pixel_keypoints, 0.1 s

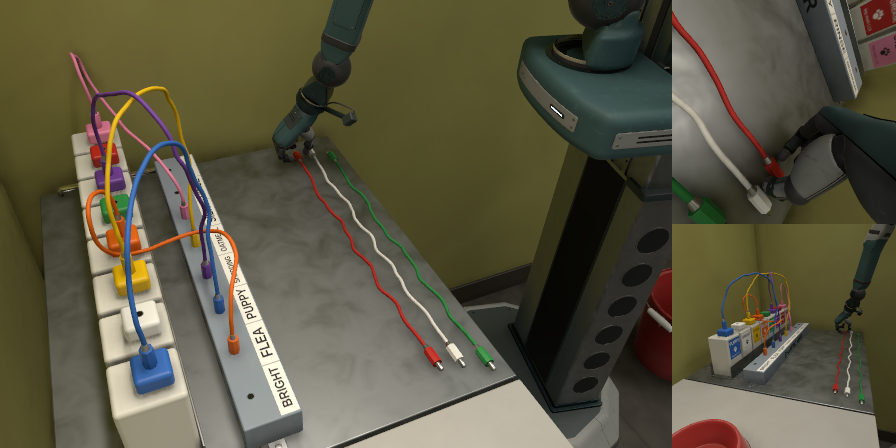R -85 -153 1296, 8 41 91, -89 44 -12, 14, tips 15 26 124, 15 66 124, 6 44 74. Base. Camera 726, 1 -77 -64

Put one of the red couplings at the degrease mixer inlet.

R452351502466392501456400502t500505500i500498501m500500500 B500500500
